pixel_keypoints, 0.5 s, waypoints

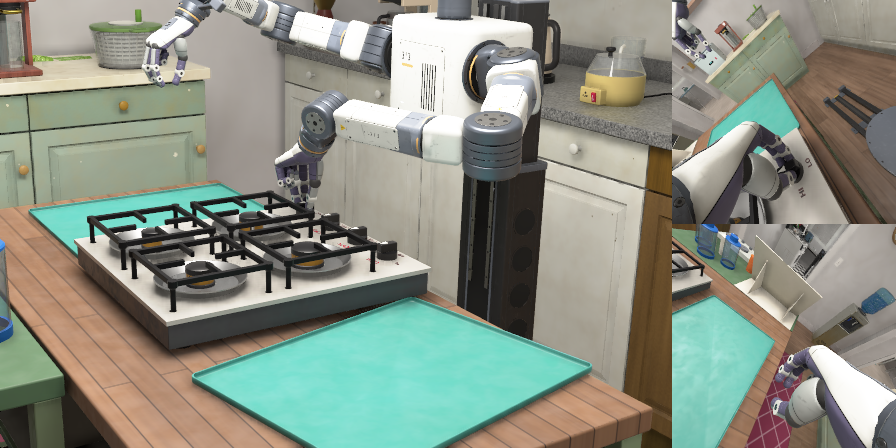R -372 -318 2225, -2 95 30, -85 14 -50, 21, tips 15 28 124, 24 65 125, 6 65 125, -10 41 65, -21 39 60. L -60 -42 1950, -1 95 32, 51 28 -81, 8, tips 16 -33 124, 24 -56 125, 7 -56 125, -10 -42 56, -22 -41 51. Base. Camera 628, 1 -95 -30

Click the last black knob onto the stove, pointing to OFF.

R330202499342282500321285499t500500500i500500500m500500500r500500499l500500500 L469372499471464501466460497t501491498i500504498m500504498r500500500l500500500 B500500500
